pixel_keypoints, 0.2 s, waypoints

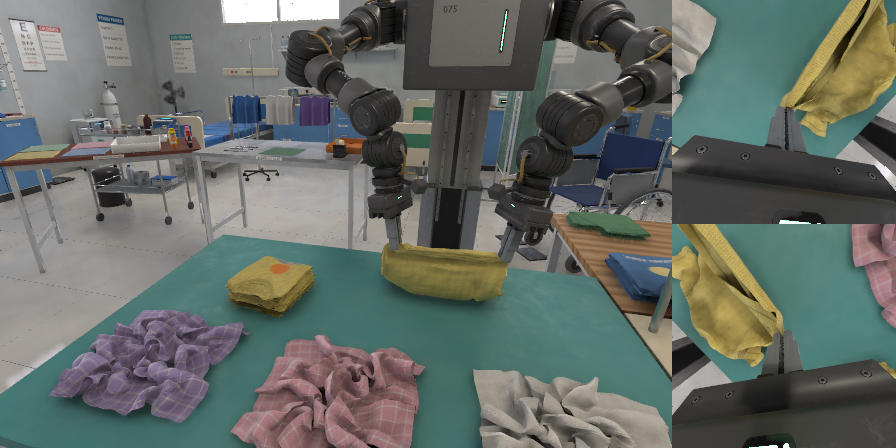R 133 43 837, 15 96 25, -61 29 -73, 3. L 353 65 781, -19 92 34, -12 -37 92, 2. Base. Camera 1277, 0 -93 -37

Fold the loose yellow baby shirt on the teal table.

R552472482558550478554553485 L685489484664570476669574483 B500500500
